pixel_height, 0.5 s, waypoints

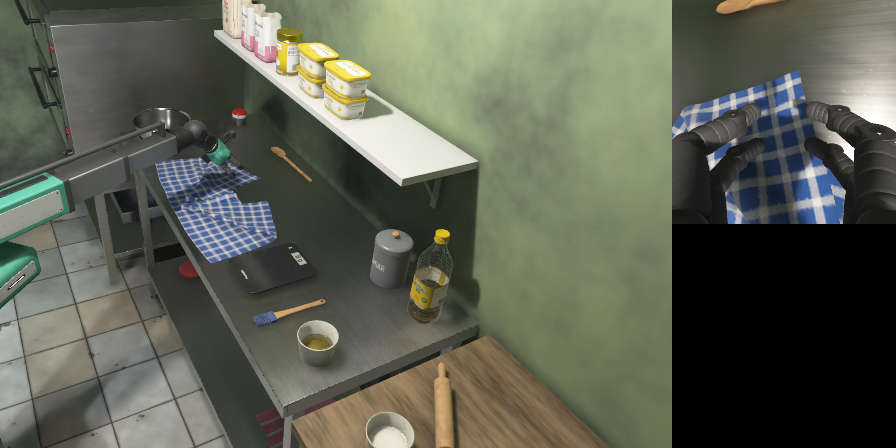R -277 955 1721, 38 74 55, 63 23 -74, 38, tips 18 -27 147, 18 27 147, -18 27 147, -18 -27 147. Camera 1039, 5 56 83, 100 -9 0

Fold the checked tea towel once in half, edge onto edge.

R253161069511546536499t500501500i500500500m500500500r500500500
